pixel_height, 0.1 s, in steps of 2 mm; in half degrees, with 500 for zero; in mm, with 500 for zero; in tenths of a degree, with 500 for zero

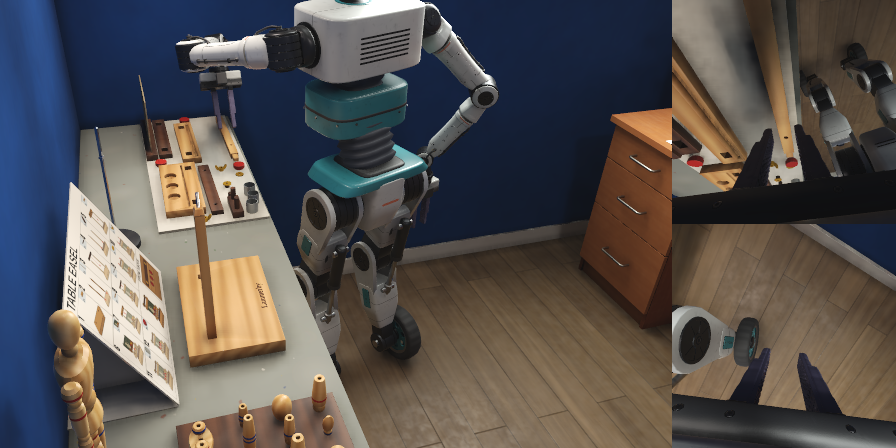R 328 1242 1972, 0 100 0, 79 0 61, 42. L -326 860 1923, 16 85 -50, 95 -1 30, 33. Base. Camera 1728, 1 54 84, 100 -3 0

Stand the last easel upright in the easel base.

R417221243 L226124434495500499500 B500500500
